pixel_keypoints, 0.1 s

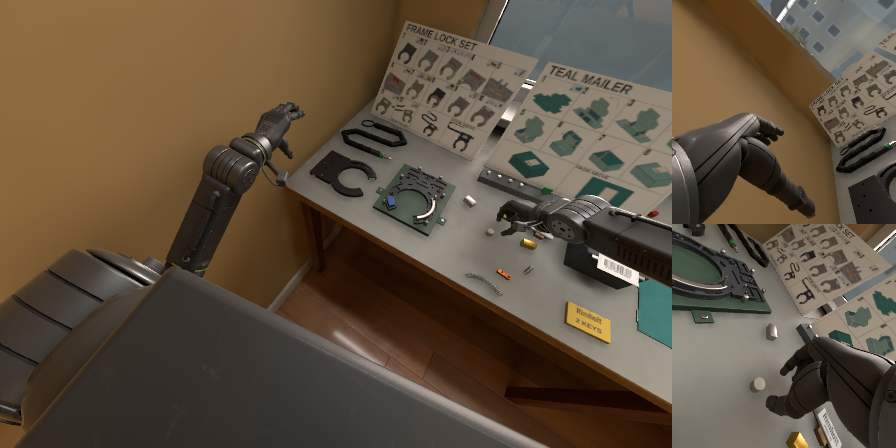R 438 4 646, 0 54 84, 7 -84 54, 19, tips 12 17 104, 13 61 105, 5 37 63, -9 33 55, -18 33 50. L -96 -209 572, 28 -16 95, -28 93 24, 81, tips 13 10 103, 18 -89 104, 3 -90 105, -11 -90 102, -24 -88 86. Base. Camera 1367, 0 -54 -84

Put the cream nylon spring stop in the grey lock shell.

R692459502664509505661493499t500500500i500500500m500501500r500500500l501500500 L430348500453397500464332500t500500500 B500500500
